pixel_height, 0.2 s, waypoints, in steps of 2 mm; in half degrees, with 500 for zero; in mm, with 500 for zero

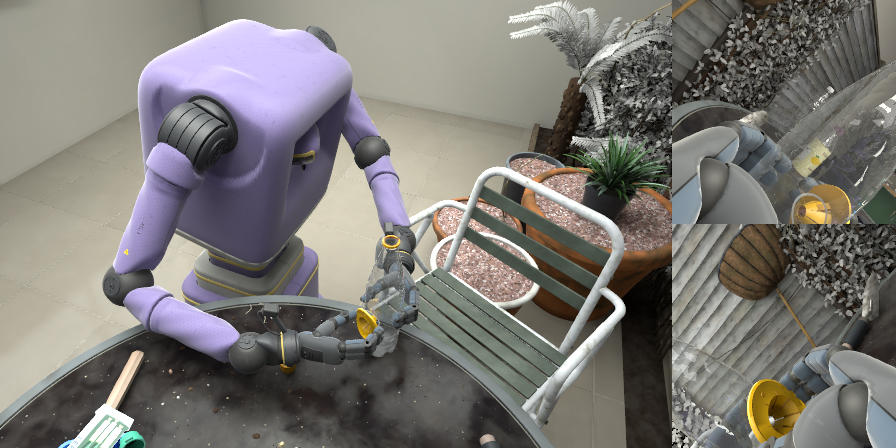R 50 688 565, 70 -2 71, 71 -1 -70, 49, tips 16 23 107, 26 88 106, 7 88 106. L 98 684 596, -70 7 -71, -71 1 70, 62, tips 17 -3 106, 26 -80 107, 7 -80 107. Camera 1515, 1 63 78, 100 -2 0

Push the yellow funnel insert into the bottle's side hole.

R359318413500500501486t501510498i500496501m500495501 L381306416500500500486t501474498i500521498m500511500
